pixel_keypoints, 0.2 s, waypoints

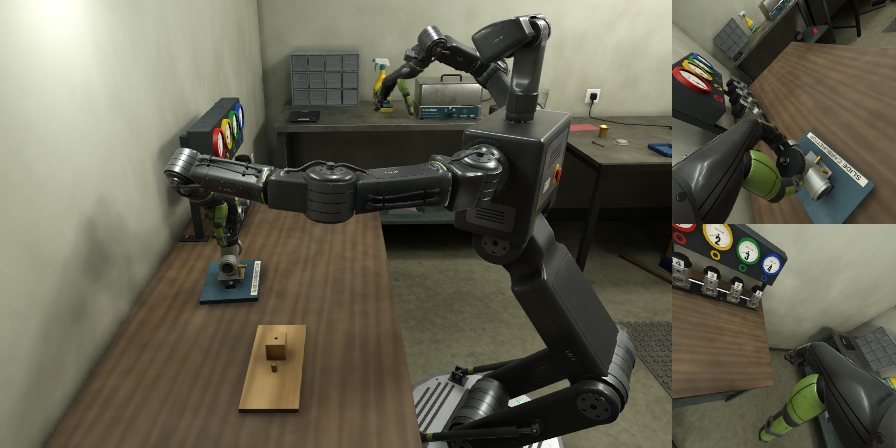R 175 -349 1449, 1 90 44, -82 -24 52, 96, tips 15 -12 123, 21 106 124, 4 106 125, -13 107 122, -28 104 102. L -251 27 1090, 1 90 43, -19 43 -88, 39, tips 21 -18 124, 23 -73 126, 5 -71 125, -10 -43 56, -22 -42 51. Base. Camera 631, -1 -90 -44

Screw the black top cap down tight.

R558266500573331500540324500 L384443499389523505392509494t492481496i499513498m500509497r500500500l500500500 B500500501
